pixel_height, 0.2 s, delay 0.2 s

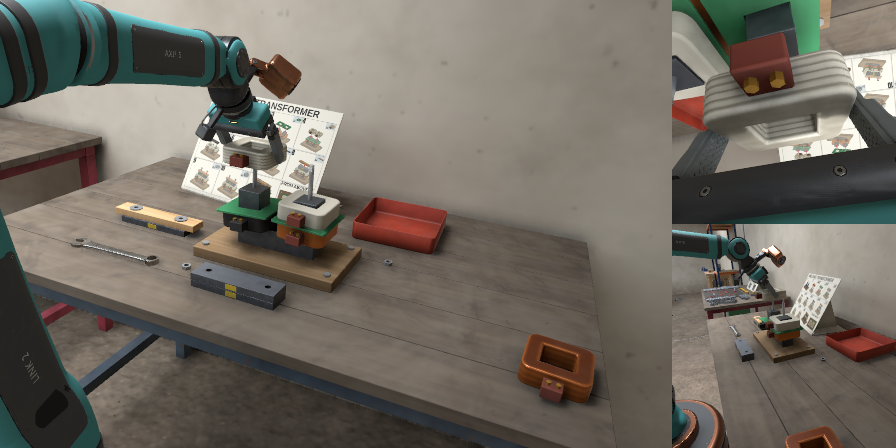R -145 292 1033, 20 83 53, -93 0 36, 104. Camera 520, 3 39 92, 100 -8 0

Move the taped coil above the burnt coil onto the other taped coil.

R275131276500500500490
